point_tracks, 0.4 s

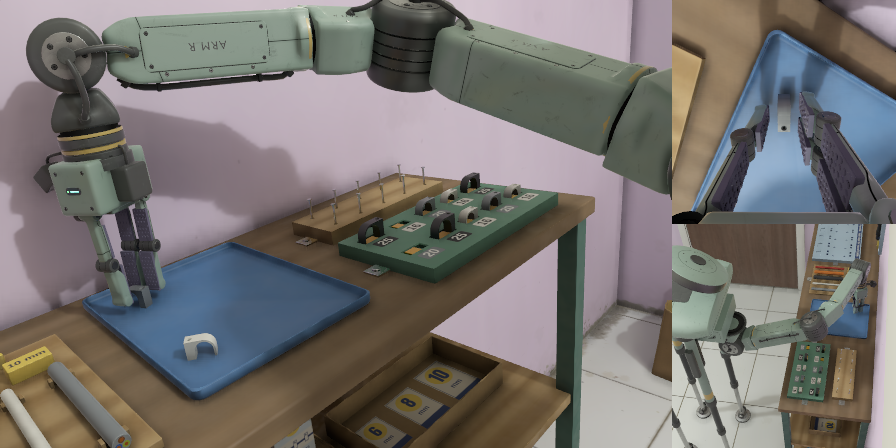R -230 65 607, 12 93 34, 33 -36 87, 28. Base. Camera 268, -13 -93 -33
0: (102.8, 178.8, 0.567)
1: (116.7, 290.9, 0.586)
2: (145.0, 271.5, 0.628)
base: (0.000, 0.000, 0.000)

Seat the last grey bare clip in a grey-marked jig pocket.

0: (102.6, 178.4, 0.567)
1: (123.0, 286.2, 0.595)
2: (139.0, 275.2, 0.619)
